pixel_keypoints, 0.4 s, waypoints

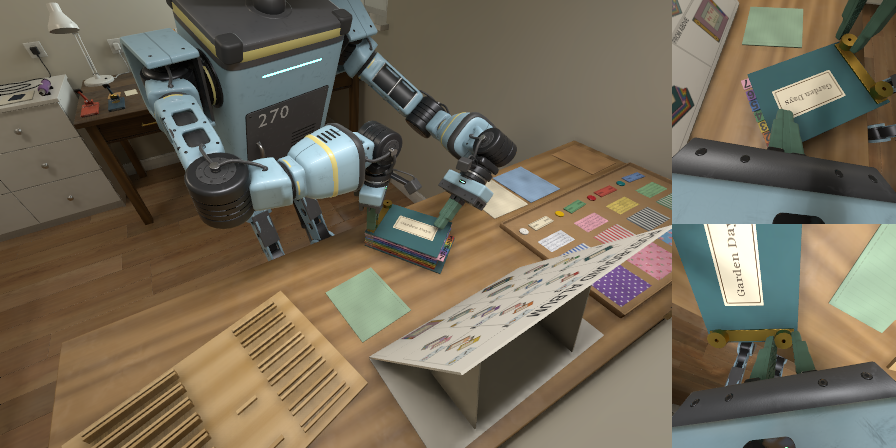R 89 -9 765, 2 73 69, -30 66 -69, 22. L 254 -2 765, -53 83 20, -45 -47 76, 0. Base. Camera 600, -3 -73 -69

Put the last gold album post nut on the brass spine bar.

R538433500538482506533505493 L633436502600495503606501503 B500500500
